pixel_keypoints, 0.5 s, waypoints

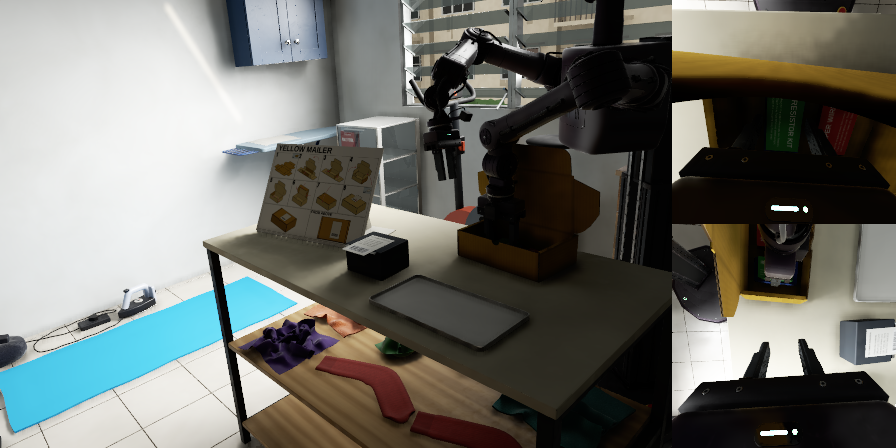R 303 -132 1382, 16 99 7, -71 16 -68, 40. L 427 47 1310, 13 93 35, 59 21 -78, 61. Base. Camera 1337, -9 -94 -32

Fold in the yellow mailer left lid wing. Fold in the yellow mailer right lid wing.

R603361500 L659410452665489441640478447 B500500500
